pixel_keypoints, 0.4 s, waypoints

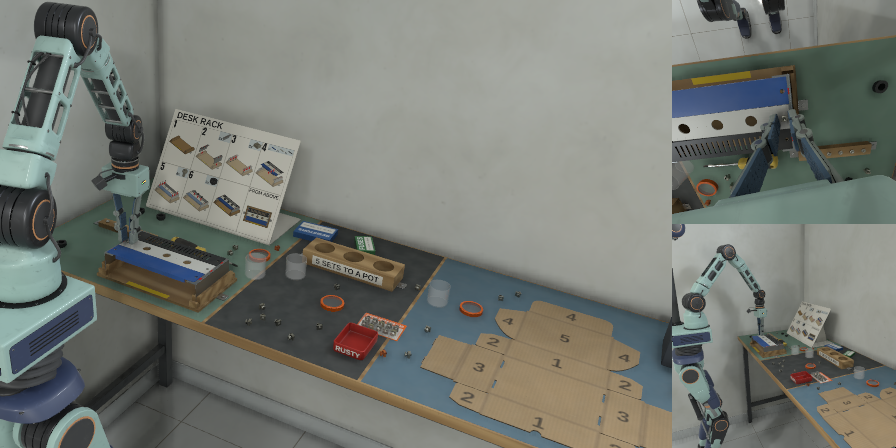R -518 25 1776, -10 89 45, -95 -21 21, 17. Base. Camera 962, 9 -89 -45

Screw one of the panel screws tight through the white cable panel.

R291448500300511508286515492 B500500500
